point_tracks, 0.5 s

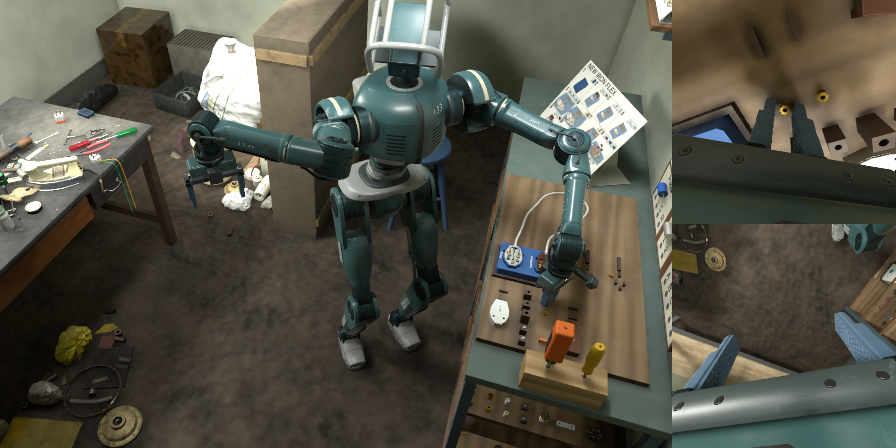R -296 -68 1386, 0 72 69, 94 -25 25, 110. L 595 211 1540, 1 73 68, -80 42 -43, 20. Base. Camera 1253, 0 -72 -69
0: (209.8, 157.9, 1.304)
1: (191.8, 202.3, 1.370)
2: (242.7, 190.2, 1.403)
10: (558.7, 269.7, 1.457)
11: (542.6, 301.8, 1.531)
12: (551.7, 295.0, 1.548)
base: (0.000, 0.000, 0.000)

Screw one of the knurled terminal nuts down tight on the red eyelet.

0: (209.9, 158.0, 1.304)
1: (191.8, 202.3, 1.370)
2: (242.7, 190.3, 1.403)
10: (558.6, 269.8, 1.458)
11: (543.9, 300.8, 1.534)
12: (550.2, 296.1, 1.546)
